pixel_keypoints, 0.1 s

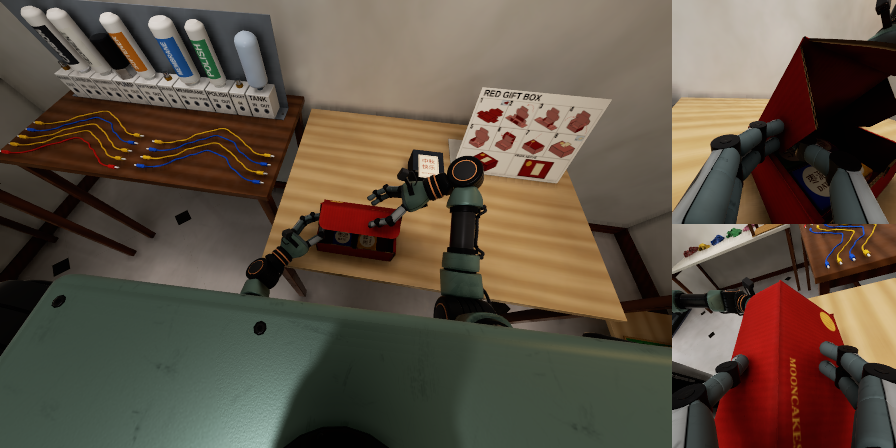R 107 -37 627, -80 32 51, 13 -74 66, 78, tips 0 -48 146, 12 47 147, -12 47 146. L -49 -12 714, 67 -66 35, 74 55 -38, 3, tips 0 10 146, 12 -8 146, -12 -11 149. Base. Camera 738, 0 -46 -89

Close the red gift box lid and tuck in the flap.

R581459499538498510538467492t500510500i500491500m500490500 L456532501485495503482491498t500489495i500509496m500514494 B500500500
